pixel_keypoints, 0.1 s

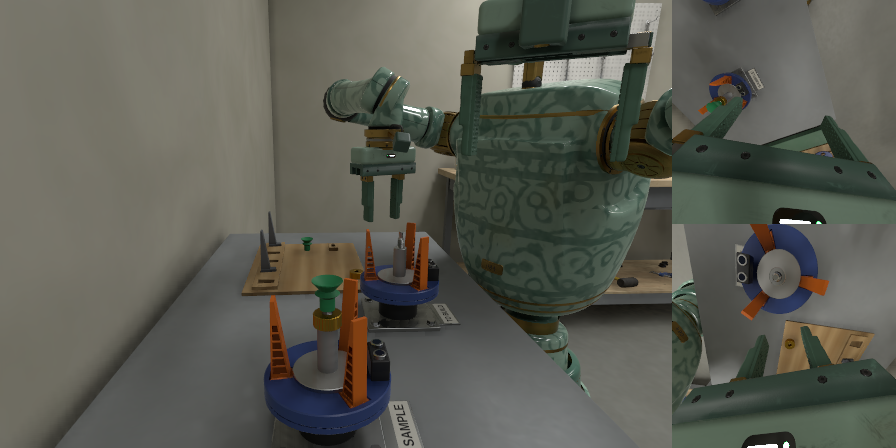R 85 -20 742, 0 97 24, -90 11 -43, 46. L 181 -71 361, 0 97 24, 83 13 -55, 110. Base. Camera 330, 0 -97 -24

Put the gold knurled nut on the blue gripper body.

R538407546550496551524504540 L716161500 B500500500
